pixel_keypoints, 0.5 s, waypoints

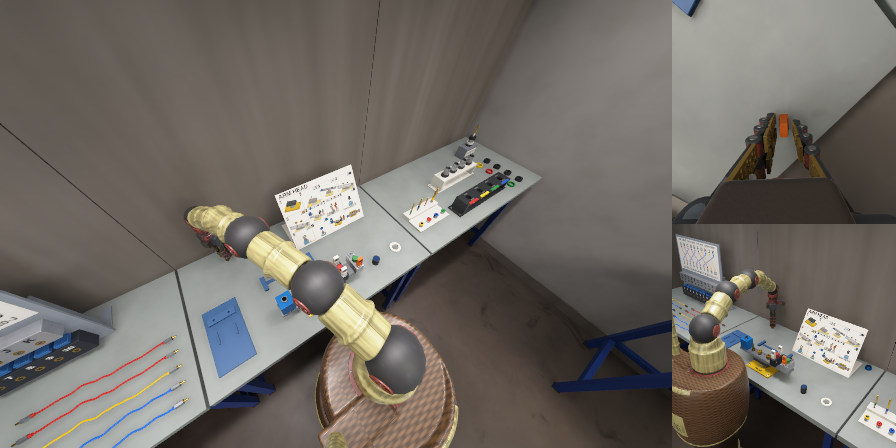R -528 145 1064, 0 62 78, -97 -18 14, 25. Base. Camera 1822, 1 -62 -78

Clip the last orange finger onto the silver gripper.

R378523501391544502386543499 B500500500
